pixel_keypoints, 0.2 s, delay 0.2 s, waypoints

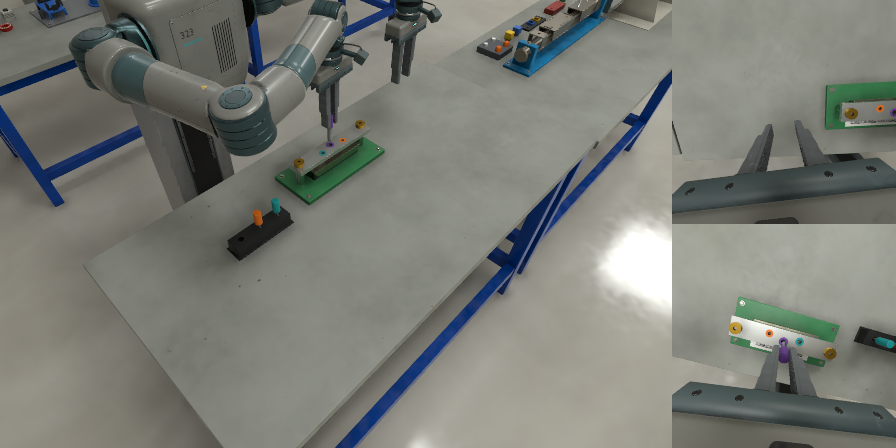R -17 -267 1148, 0 66 75, -61 59 -52, 18. L 184 -423 1265, 1 65 76, -64 58 -50, 40. Base. Camera 843, 0 -66 -75

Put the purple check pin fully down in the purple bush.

R492283504497342502490350506 L568215500557283500569270500 B500500500
